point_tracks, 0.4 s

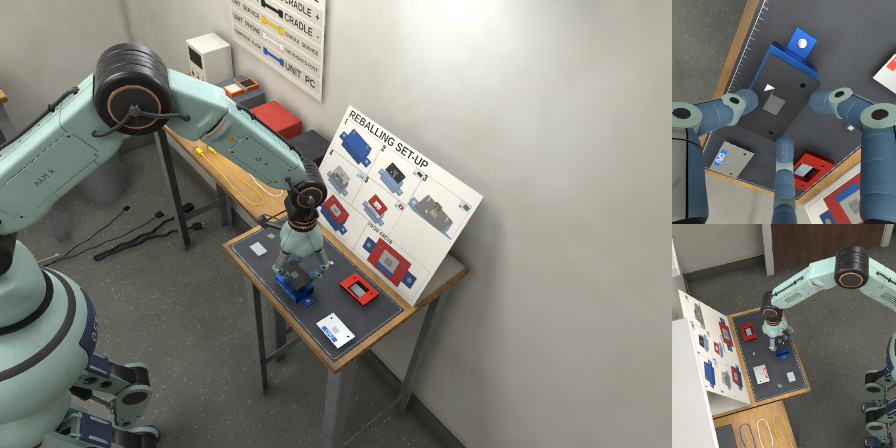R -82 102 1121, -9 70 70, 76 -41 51, 50, tips 0 -34 145, 28 17 145, -28 17 145. Base. Camera 939, 6 -70 -72
0: (300.8, 231.5, 1.036)
1: (286.1, 275.4, 1.103)
2: (310.6, 261.3, 1.139)
3: (0.000, -0.034, 0.145)
4: (0.028, 0.017, 0.145)
5: (-0.028, 0.017, 0.145)
base: (0.000, 0.000, 0.000)

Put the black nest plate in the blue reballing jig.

0: (300.8, 236.1, 1.046)
1: (286.8, 278.9, 1.114)
2: (310.0, 265.5, 1.148)
3: (0.000, -0.031, 0.146)
4: (0.027, 0.016, 0.145)
5: (-0.027, 0.015, 0.145)
